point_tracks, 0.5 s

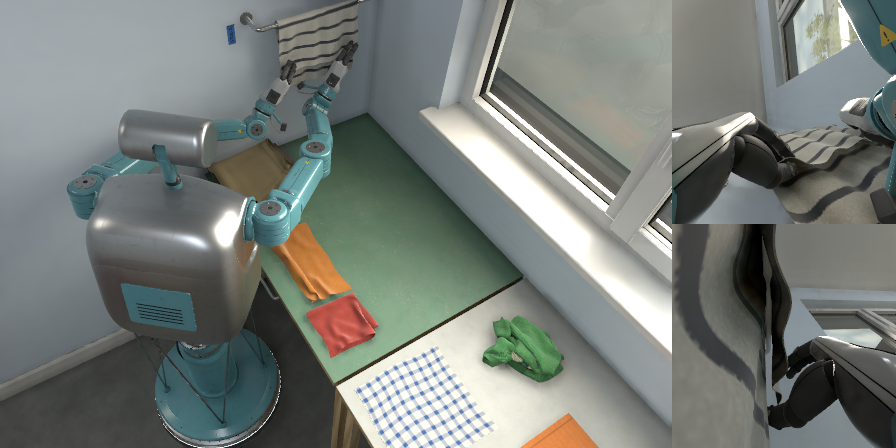R 40 -568 1786, 44 -80 40, 35 -26 -90, 56, tips 15 11 124, 21 83 125, 4 83 125. L -142 -496 1713, 33 -86 38, -39 25 89, 0, tips 15 -40 123, 21 -53 124, 4 -52 123. Base. Camera 2218, 3 -62 -78
0: (330.9, 75.6, 1.738)
1: (342.8, 56.3, 1.820)
2: (351.4, 43.7, 1.751)
3: (0.015, 0.011, 0.124)
4: (0.021, 0.083, 0.125)
5: (0.004, 0.083, 0.125)
10: (276.1, 95.2, 1.667)
11: (289.1, 67.4, 1.722)
12: (291.1, 64.2, 1.704)
13: (0.015, -0.040, 0.123)
14: (0.021, -0.053, 0.124)
15: (0.004, -0.052, 0.123)
base: (0.000, 0.000, 0.000)

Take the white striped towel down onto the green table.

0: (329.7, 74.7, 1.739)
1: (341.6, 55.6, 1.822)
2: (350.2, 42.8, 1.753)
10: (276.1, 95.3, 1.667)
11: (289.1, 67.4, 1.722)
12: (291.1, 64.2, 1.704)
13: (0.017, -0.050, 0.119)
14: (0.020, -0.045, 0.121)
15: (0.004, -0.051, 0.123)
